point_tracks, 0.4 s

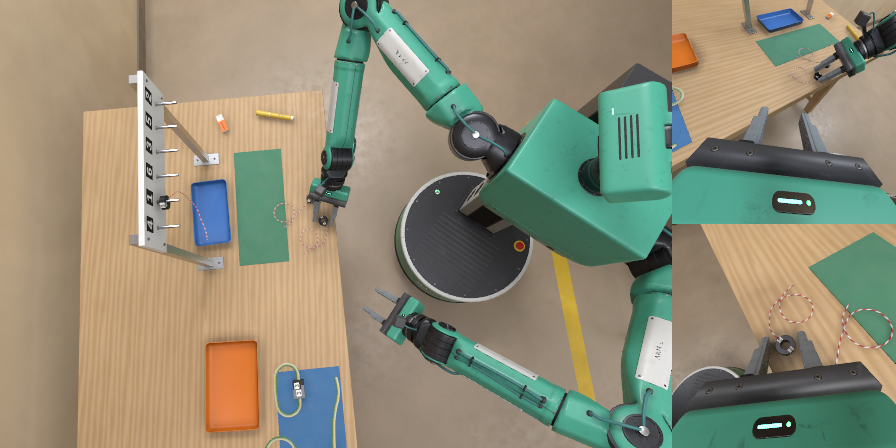R -38 -14 1266, -20 81 55, -96 -28 5, 40. L 99 198 1078, -65 -32 69, 57 -81 16, 46. Camera 1261, 0 -19 -98
0: (330.3, 184.4, 1.199)
1: (332.0, 221.2, 1.264)
2: (313.0, 215.8, 1.267)
10: (409.2, 322.7, 0.995)
11: (380.4, 289.4, 1.083)
12: (366.1, 310.8, 1.073)

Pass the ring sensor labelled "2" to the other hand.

0: (330.4, 186.2, 1.199)
1: (329.2, 222.1, 1.264)
2: (315.9, 218.2, 1.266)
10: (409.1, 322.7, 0.995)
11: (380.3, 289.4, 1.083)
12: (366.1, 310.8, 1.073)
